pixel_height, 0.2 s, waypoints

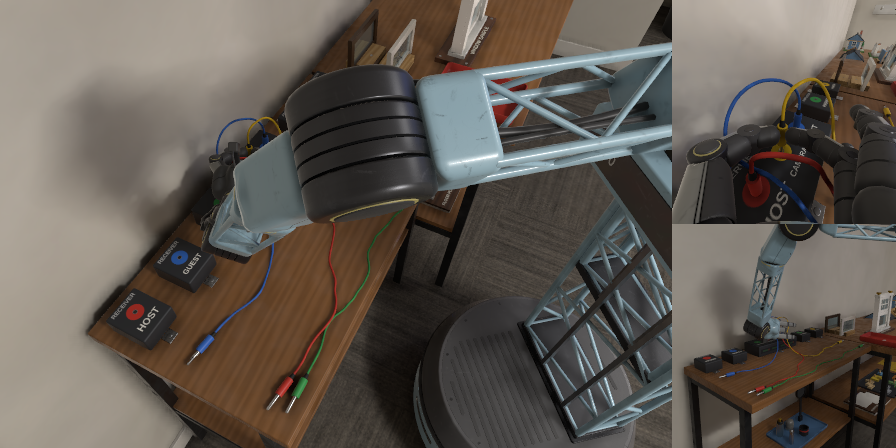R -181 758 745, -2 26 97, 100 1 1, 5, tips 0 -17 159, 30 95 177, 0 11 162, -30 94 176. Base. Camera 856, 0 81 59, 100 0 0

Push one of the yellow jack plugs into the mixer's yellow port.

R250152092500500500495t500507496i500500500m500491495r500501500 B500500500
